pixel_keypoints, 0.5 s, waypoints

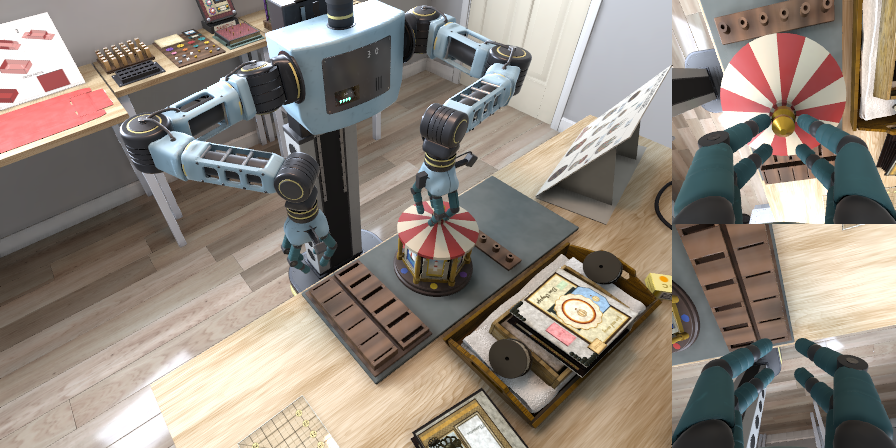R -52 73 906, 7 70 71, -91 34 -24, 22, tips 19 -19 131, 19 19 131, -19 19 131, -19 -19 131. L 214 -27 941, 7 70 71, 42 63 -66, 27, tips 19 21 131, 19 -21 131, -19 -21 131, -19 21 131. Base. Camera 870, -7 -70 -71

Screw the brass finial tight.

R468490500484544500465555500i500501500m500501500r500500500 L611420491617483507593486476t500500499i500500499m500500500r500500500 B500500500
